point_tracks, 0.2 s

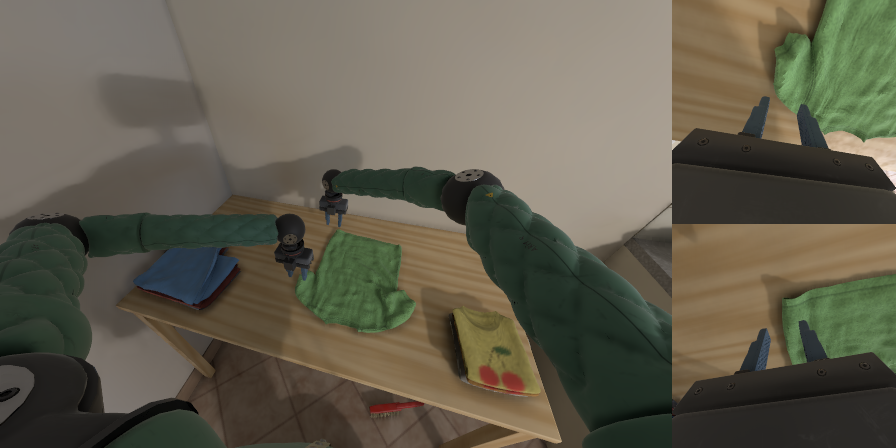R -9 -6 1023, 0 75 66, 97 17 -20, 41. L -130 171 794, 0 75 66, 96 18 -20, 40. Base. Camera 1555, 0 -75 -66
0: (332.8, 199.2, 0.944)
1: (326.2, 220.5, 1.029)
2: (339.7, 222.9, 1.017)
10: (292.4, 249.5, 0.715)
11: (305.0, 275.5, 0.788)
12: (288.5, 271.6, 0.800)
base: (0.000, 0.000, 0.000)

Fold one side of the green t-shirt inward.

0: (332.8, 200.2, 0.946)
1: (326.6, 221.4, 1.031)
2: (339.4, 223.8, 1.019)
10: (292.1, 251.1, 0.719)
11: (304.6, 277.0, 0.792)
12: (288.3, 272.8, 0.804)
